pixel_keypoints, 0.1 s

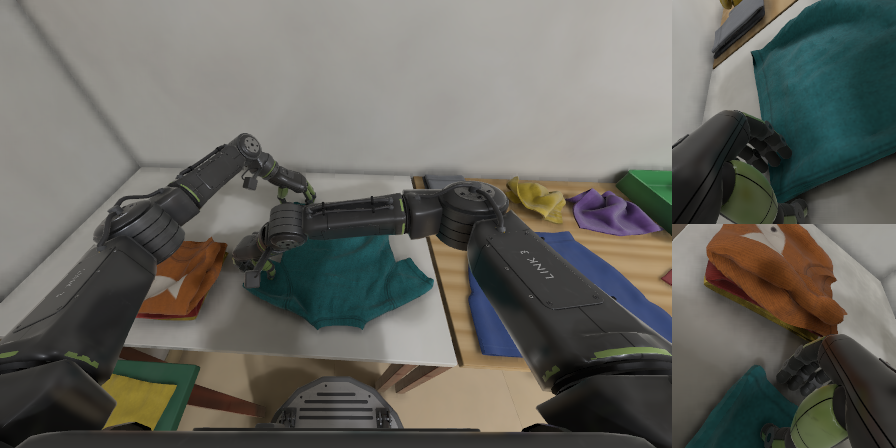R -187 118 567, 0 66 75, -95 -24 21, 43, tips 14 18 124, 21 76 125, 4 76 125, -13 77 122, -28 79 109. L -118 -52 718, 1 66 75, -99 10 -7, 43, tips 15 -18 124, 21 -76 125, 4 -76 125, -13 -76 122, -28 -79 109. Base. Camera 1299, 0 -66 -75

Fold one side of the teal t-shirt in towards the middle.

R410528505434576506415567502t501504500i500496500m500496500r500496500l500496500 L456427503453476503470473502t500496500i500505500m500505500r500505500l500506500
